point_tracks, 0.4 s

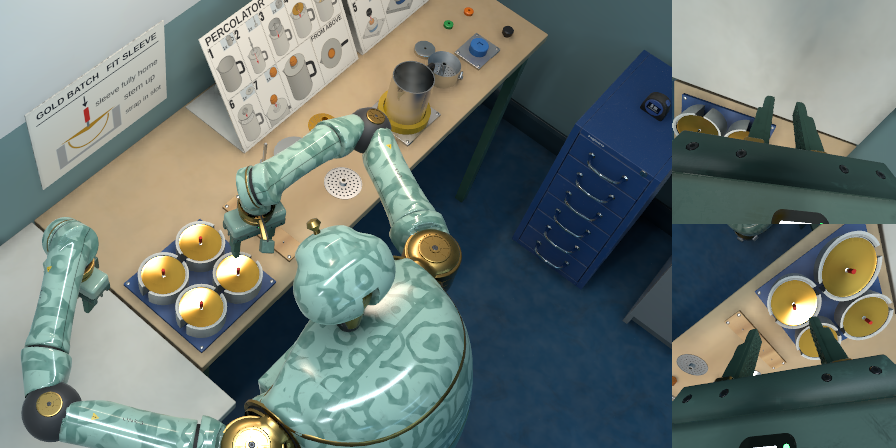R -168 40 1850, -14 52 84, -86 35 -37, 60. L -479 145 1753, -14 54 83, -86 -47 17, 24. Base. Camera 2559, 13 -53 -84
0: (254.6, 211.1, 1.749)
1: (268.3, 236.2, 1.864)
2: (232.2, 250.8, 1.835)
10: (74.3, 268.2, 1.654)
11: (70.5, 294.5, 1.757)
12: (89.9, 306.0, 1.750)
base: (0.000, 0.000, 0.000)

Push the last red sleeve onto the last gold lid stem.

0: (258.8, 203.4, 1.727)
1: (272.8, 229.4, 1.843)
2: (236.4, 244.1, 1.814)
10: (74.2, 268.3, 1.654)
11: (70.4, 294.6, 1.757)
12: (89.8, 306.1, 1.750)
